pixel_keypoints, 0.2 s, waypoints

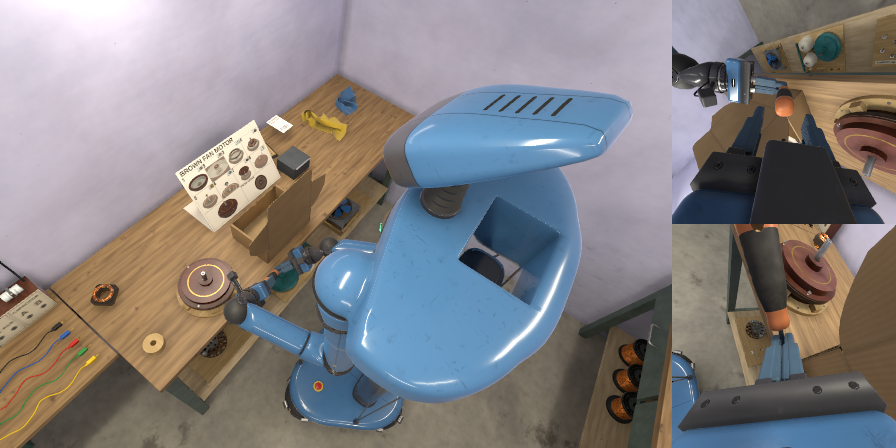R -219 174 1416, -87 40 28, -46 -87 -16, 5. L -248 206 1270, 15 -18 97, -89 41 22, 55. Base. Camera 1380, 11 -55 -83

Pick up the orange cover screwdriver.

R469550501443569499441564501 L414607500419594500437582500 B500500500
